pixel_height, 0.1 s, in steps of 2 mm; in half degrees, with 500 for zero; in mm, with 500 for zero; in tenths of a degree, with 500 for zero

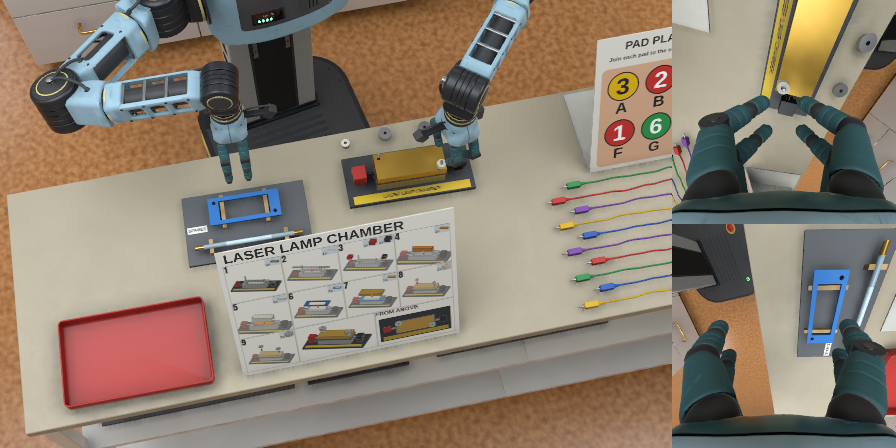R -217 1690 872, 0 100 -1, 16 -1 -99, 112, tips 19 -66 131, 19 66 131, -19 66 131, -19 -66 131. L 205 1699 870, 0 100 0, -42 0 91, 28, tips 18 22 131, 19 -23 131, -19 -21 131, -19 22 131. Base. Camera 2625, -1 92 39, 100 1 0

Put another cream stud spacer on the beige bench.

R233145467t500500500i500500500m500500500r500500500 L451148459500500500499i500500500m500500500r500500500 B500500500
